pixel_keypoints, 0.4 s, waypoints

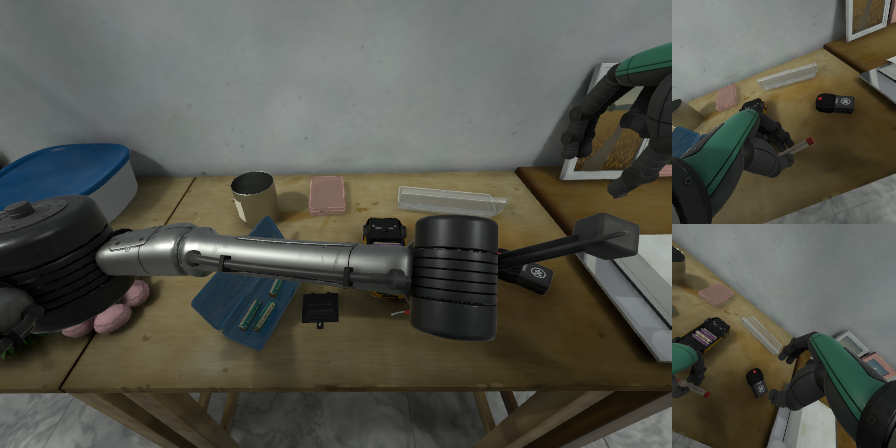R 265 -61 298, 3 70 72, -3 -71 70, 49, tips 15 15 125, 23 78 126, 6 81 125, -10 40 66, -21 39 60. L 155 94 380, 37 70 62, 3 66 -75, 7, tips 14 -34 125, 23 -55 126, 6 -56 125, -10 -43 56, -22 -42 51. Base. Head 5 25. Camera 416, -2 -74 -67

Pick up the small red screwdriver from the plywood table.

R857196507777428527747391474t500510500i500487500m500487500r499500500l500500500 L569501547625586499621568486t502484495i498507497m499507497r500500500l501501501 B500500500 E499500
